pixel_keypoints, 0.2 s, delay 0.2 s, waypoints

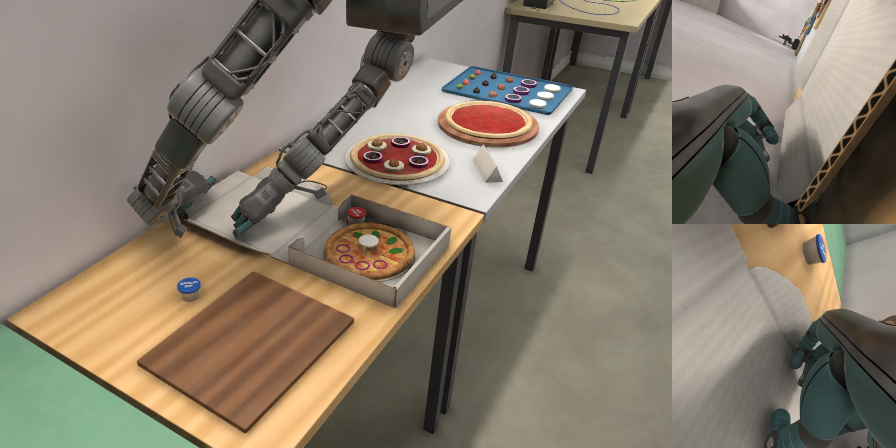R -211 12 1437, -48 51 72, -55 46 -70, 28, tips 14 16 107, 16 75 106, 6 43 74, -10 41 66. L -345 -59 1515, -15 26 95, -63 72 -29, 32, tips 17 -14 108, 16 -77 107, 6 -44 74, -10 -41 66. Base. Camera 811, 0 -83 -55

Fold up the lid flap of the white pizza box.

R432469505419502507404518503t502499500i500503501m500501500r500500499 L359433491357465493370446491t499498498i500499500m500500500r500500500 B500500500
